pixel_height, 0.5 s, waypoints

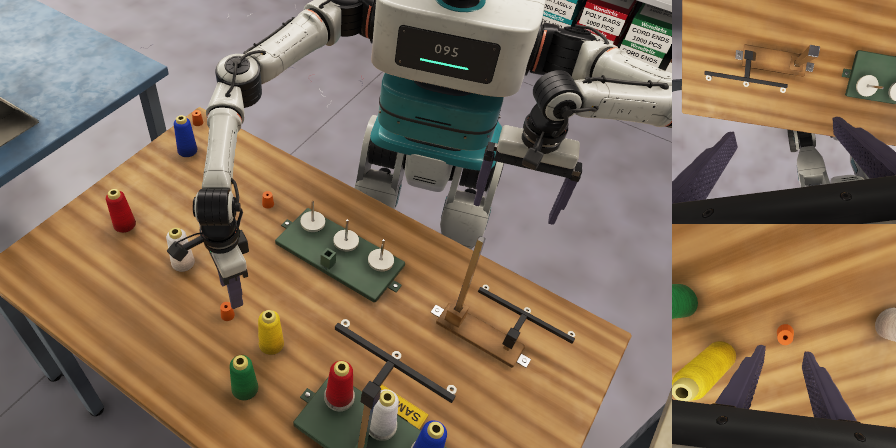R -181 1063 713, 1 100 0, -45 0 89, 50. L 363 858 775, 0 100 0, -95 0 30, 128. Base. Camera 1144, 2 76 64, 100 -3 0

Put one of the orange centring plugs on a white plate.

R224297061500501501500 L515206286 B500500500
